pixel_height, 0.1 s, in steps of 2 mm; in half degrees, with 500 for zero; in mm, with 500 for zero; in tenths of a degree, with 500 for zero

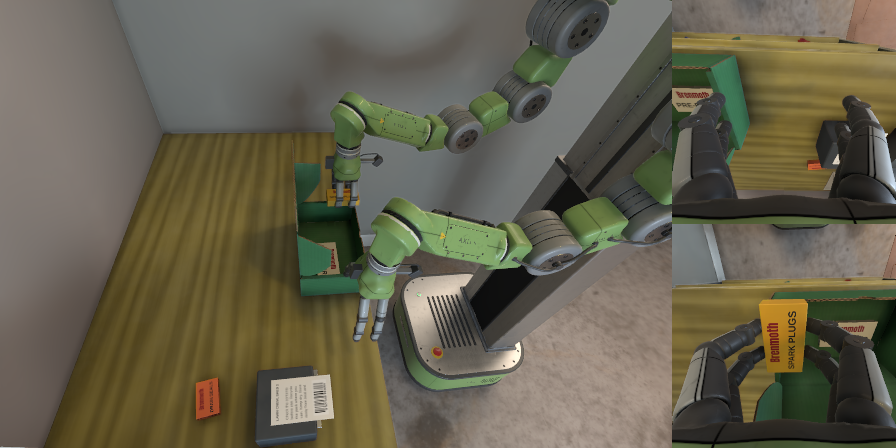R 61 644 652, 0 100 1, 12 1 -99, 41, tips 18 -28 146, 18 29 146, -18 29 146, -18 -28 146. L 94 642 332, -14 99 -2, 11 0 -99, 126, tips 19 74 147, 18 -74 147, -18 -74 147, -18 74 147. Base. Camera 1546, 5 76 65, 100 -7 0

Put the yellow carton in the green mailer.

R343209451499500500485t500508498i500487497m500488497r500513497 L359301452t500499500i500500500m500500500r500499501
